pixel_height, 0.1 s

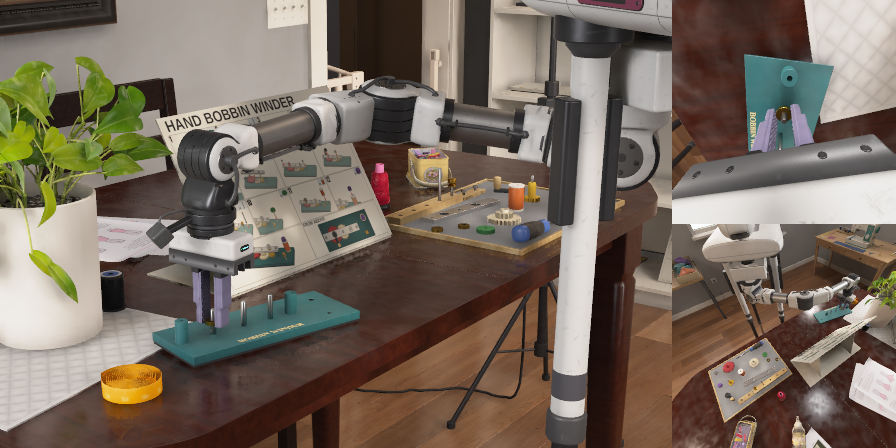R -175 538 1441, -2 100 1, -85 -2 53, 21. Base. Camera 583, 0 27 96, 100 1 0

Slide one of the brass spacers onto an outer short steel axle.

R212319039500500500479 B500500500
